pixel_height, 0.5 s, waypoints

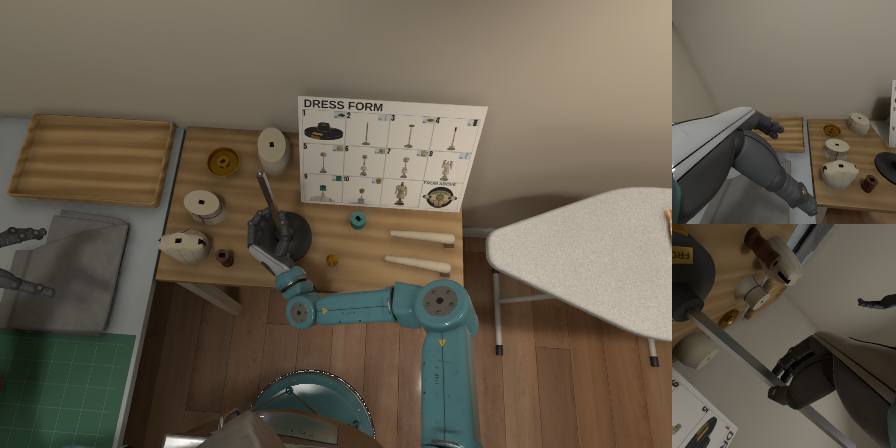R -144 899 330, 12 -2 99, -99 -1 12, 14, tips 15 30 125, 24 59 126, 6 59 125. L -540 773 195, 54 82 20, 36 0 -93, 96, tips 15 12 123, 21 -106 124, 4 -106 125. Base. Camera 1095, -1 95 33, 100 1 0

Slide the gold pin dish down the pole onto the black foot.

R272215197500500500519t501493500i500512499m500511500 L041261322500500500500 B500499500
